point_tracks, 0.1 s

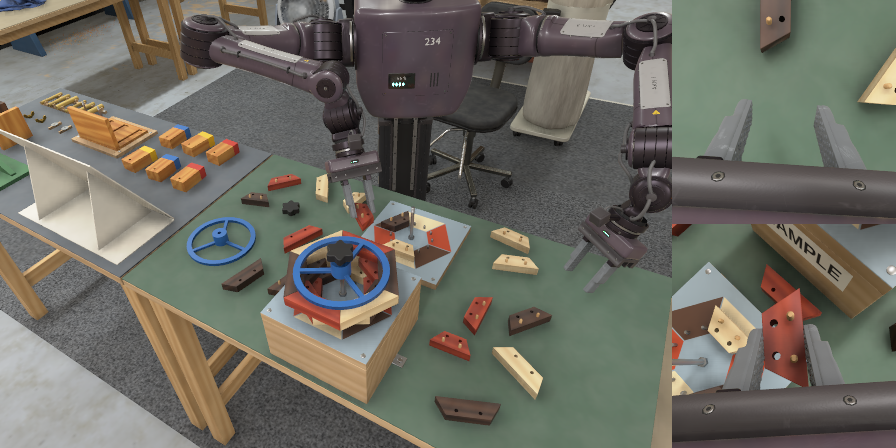R 57 -30 1062, 22 97 11, -95 23 -19, 32. L 488 103 970, -34 78 53, -28 -62 74, 52. Base. Camera 822, -5 -75 -65
0: (349.6, 155.1, 1.050)
1: (372.4, 206.6, 1.067)
2: (350.1, 212.0, 1.057)
10: (618.7, 228.2, 0.907)
11: (568.6, 262.7, 0.996)
12: (591.9, 287.7, 0.944)
base: (0.000, 0.000, 0.000)

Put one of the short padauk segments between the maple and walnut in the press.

0: (366.9, 162.6, 1.091)
1: (377.6, 215.0, 1.103)
2: (368.9, 216.2, 1.102)
10: (618.9, 228.3, 0.907)
11: (568.7, 262.8, 0.996)
12: (592.0, 287.8, 0.944)
